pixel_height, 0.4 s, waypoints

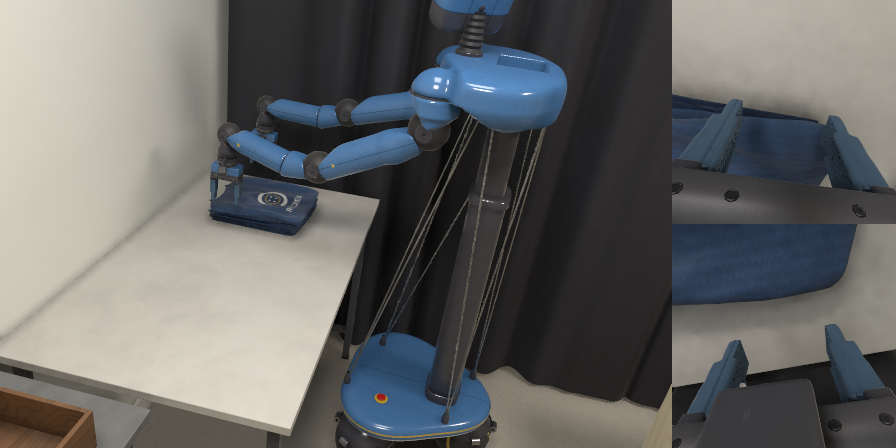R -207 822 2111, -4 100 0, -98 -4 21, 72. L -287 822 1744, -4 100 0, -98 -4 22, 72. Base. Camera 945, 5 45 89, 99 -10 0

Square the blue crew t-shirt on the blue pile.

R261171079 L224209080 B500500500
